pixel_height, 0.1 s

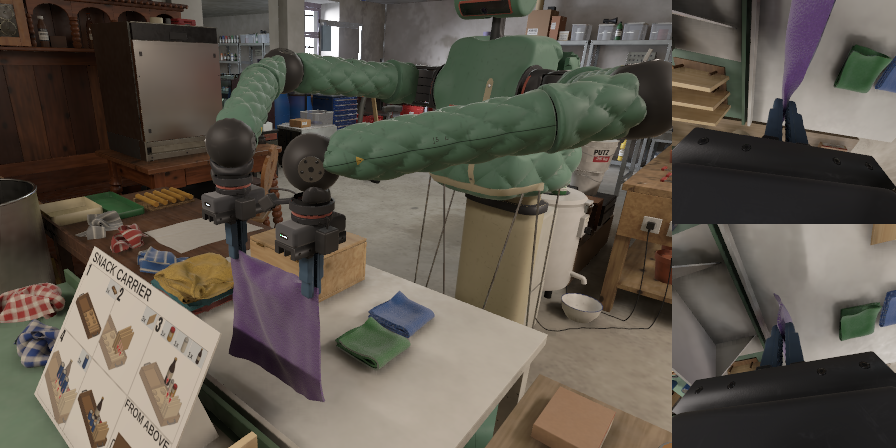R -183 353 795, 0 100 0, 69 0 73, 6. L -33 353 652, 0 100 0, 69 0 72, 6. Camera 616, 1 35 94, 100 -2 0

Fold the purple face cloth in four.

R236251267500498500501 L313288266499497500501
